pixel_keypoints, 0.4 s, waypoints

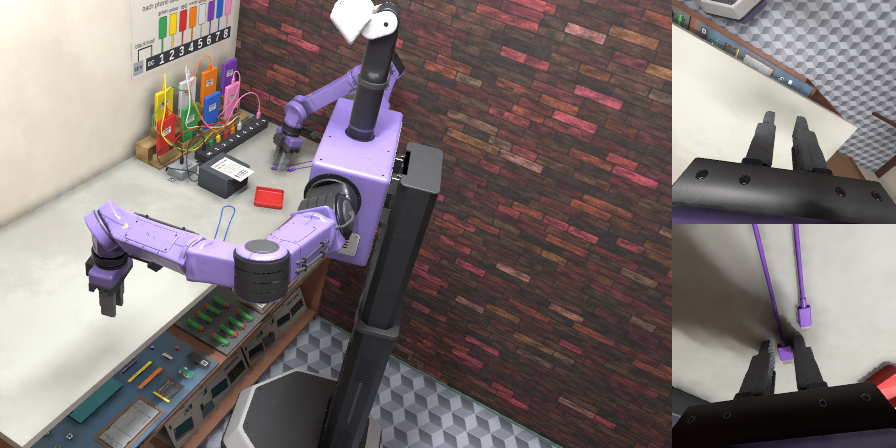R -193 -201 2227, -35 81 47, 56 58 -59, 25. L -460 166 1350, -18 78 60, -17 57 -80, 24. Base. Camera 1215, 18 -78 -59

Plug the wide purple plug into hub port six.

R454364500441408497444413503 L276554500 B500500500
